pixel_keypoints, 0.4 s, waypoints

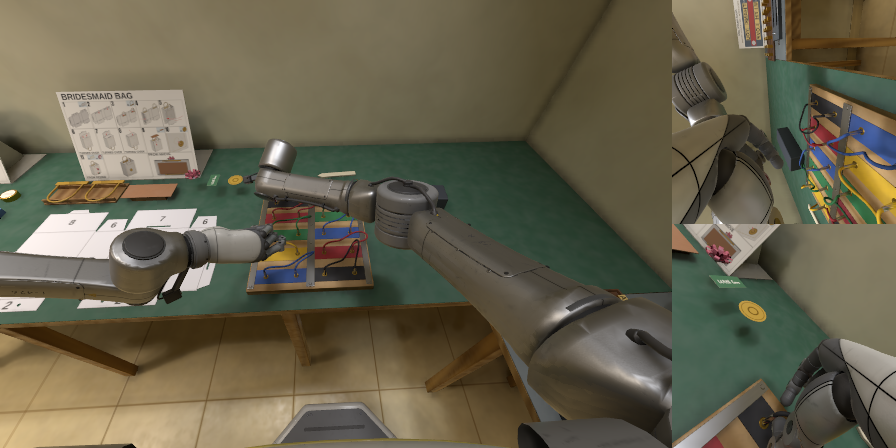R -197 -96 841, 0 66 75, -39 -69 60, 5, tips 17 35 122, 19 66 124, 7 47 80, -11 43 72. L -165 29 581, 9 -24 97, -99 -9 7, 42, tips 12 -11 130, 16 -91 132, 6 -47 80, -11 -44 71. Base. Head -2 49. Camera 629, 0 -66 -75

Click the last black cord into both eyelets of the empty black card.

R432412505440459508438455501t501506500i501494500m500500500r500500500 L402546501412516501441520500t500500500i500501499m500500499r500500499 B500500500
